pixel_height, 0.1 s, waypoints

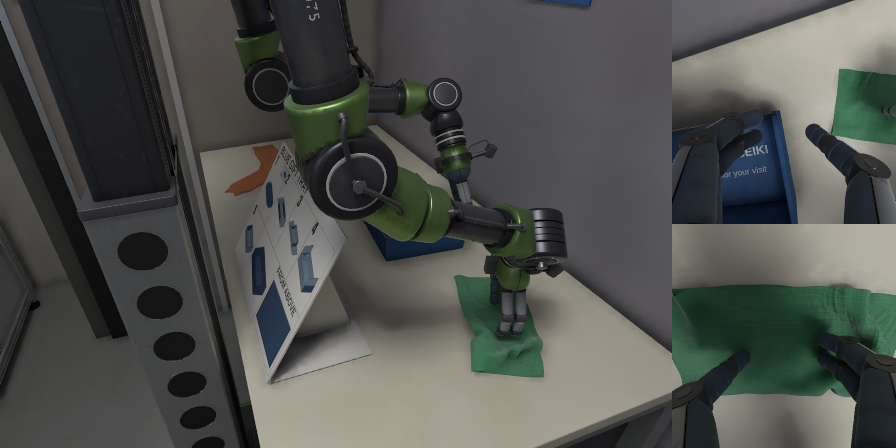R 294 602 618, -1 100 0, -5 0 -100, 70, tips 0 -44 145, 12 43 147, -12 43 147. L 270 492 847, 30 95 7, -3 9 -100, 44, tips 0 31 146, 12 -30 147, -12 -30 147. Base. Camera 625, -2 53 85, 100 4 0

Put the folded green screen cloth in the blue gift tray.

R499312021500500500499t500500500i500500500m500500500 L464203133500500500501t500500500i500500500m500499500 B500500500
